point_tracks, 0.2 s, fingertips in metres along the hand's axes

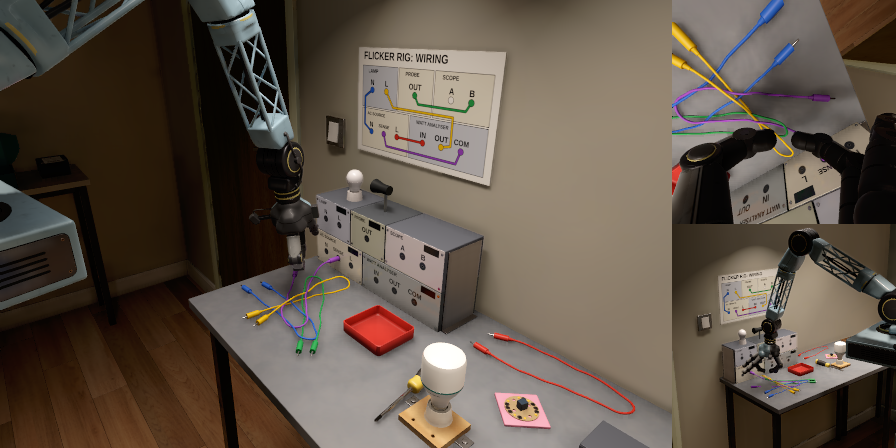R -88 94 1179, 14 87 47, 1 -48 88, 17, tips 0 -21 158, 30 120 161, 0 19 160, -30 125 157. Base. Camera 620, -1 -92 -38
0: (291.9, 218.6, 1.122)
1: (299.8, 264.1, 1.163)
2: (301.0, 256.1, 1.195)
3 thumb: (0.000, -0.021, 0.158)
4 index: (0.030, 0.120, 0.161)
5 middle: (0.000, 0.019, 0.160)
6 ring: (-0.030, 0.125, 0.157)
base: (0.000, 0.000, 0.000)

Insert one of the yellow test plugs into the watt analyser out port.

0: (288.1, 219.5, 1.115)
1: (295.1, 265.8, 1.153)
2: (299.0, 257.8, 1.185)
4 index: (0.030, 0.123, 0.158)
